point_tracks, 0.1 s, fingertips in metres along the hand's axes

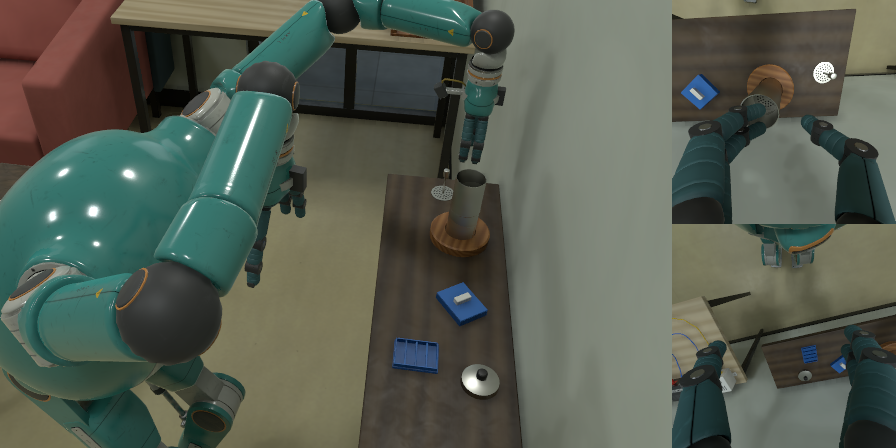R -86 21 951, -3 74 67, 31 -63 71, 126, tips 0 -75 146, 12 74 147, -12 74 147. L 256 -145 1297, -2 75 66, 22 -64 73, 39, tips 0 28 145, 12 -28 146, -12 -28 146. Base. Camera 950, 3 -74 -67
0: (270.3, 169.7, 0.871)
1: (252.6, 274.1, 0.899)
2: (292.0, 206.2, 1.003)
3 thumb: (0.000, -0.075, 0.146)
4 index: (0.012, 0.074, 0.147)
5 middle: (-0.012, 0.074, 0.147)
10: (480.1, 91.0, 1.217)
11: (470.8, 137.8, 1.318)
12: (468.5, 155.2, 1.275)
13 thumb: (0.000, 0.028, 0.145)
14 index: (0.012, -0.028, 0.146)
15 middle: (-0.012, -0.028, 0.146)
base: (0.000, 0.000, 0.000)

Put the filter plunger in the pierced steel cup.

0: (270.5, 169.7, 0.872)
1: (252.7, 274.0, 0.899)
2: (292.1, 206.2, 1.004)
10: (475.3, 82.9, 1.244)
11: (466.3, 130.7, 1.341)
12: (464.3, 144.7, 1.306)
13 thumb: (0.000, 0.024, 0.144)
14 index: (0.012, -0.025, 0.145)
15 middle: (-0.012, -0.025, 0.145)
